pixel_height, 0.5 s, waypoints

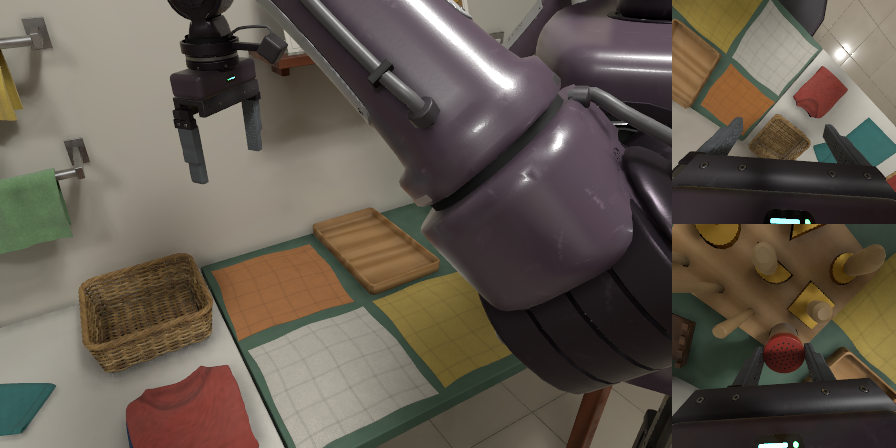R 284 555 977, 0 100 -1, -30 -1 -95, 54. L -156 243 603, 0 100 0, -45 0 -89, 110. Base. Camera 648, -2 51 86, 100 4 0

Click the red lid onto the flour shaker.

R464213088501500499491 L228156406 B500500500
